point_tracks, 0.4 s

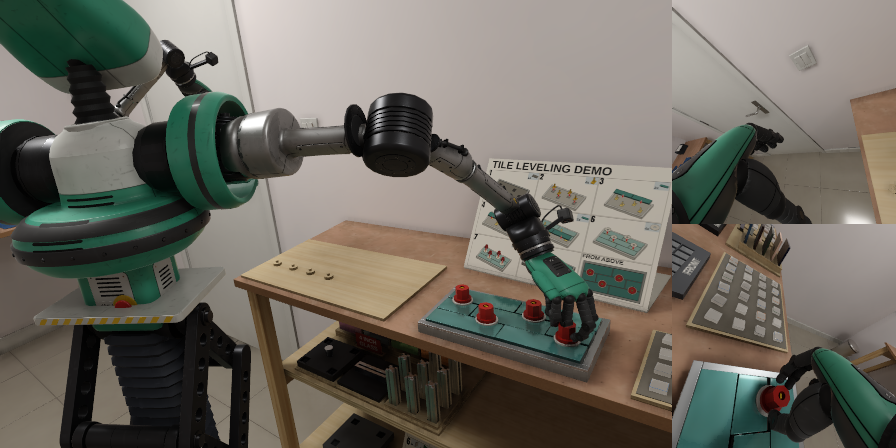R 415 184 826, 13 94 33, 40 25 -88, 35, tips 15 22 124, 24 72 125, 6 71 125, -10 40 66, -21 40 59. L -361 -287 1322, 13 94 33, -18 35 -92, 96, tips 15 12 123, 21 -106 124, 4 -106 125, -13 -107 122, -28 -104 102. Base. Camera 1412, -13 -93 -33
0: (568.4, 264.9, 0.786)
1: (553.6, 318.9, 0.850)
2: (579.2, 332.6, 0.801)
3: (0.015, 0.022, 0.124)
4: (0.024, 0.072, 0.125)
5: (0.006, 0.071, 0.125)
6: (-0.010, 0.040, 0.066)
7: (-0.021, 0.040, 0.059)
10: (200.0, 80.1, 1.283)
11: (200.6, 126.4, 1.269)
12: (217.9, 120.5, 1.376)
13: (0.015, 0.012, 0.123)
14: (0.021, -0.106, 0.124)
15: (0.004, -0.106, 0.125)
16: (-0.013, -0.107, 0.122)
17: (-0.028, -0.104, 0.102)
base: (0.000, 0.000, 0.000)

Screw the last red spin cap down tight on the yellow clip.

0: (569.2, 265.2, 0.785)
1: (550.3, 324.8, 0.834)
2: (584.4, 326.4, 0.816)
3: (0.015, 0.023, 0.124)
4: (0.024, 0.070, 0.125)
7: (-0.021, 0.039, 0.060)
10: (199.9, 80.0, 1.283)
11: (200.5, 126.3, 1.269)
12: (217.9, 120.4, 1.376)
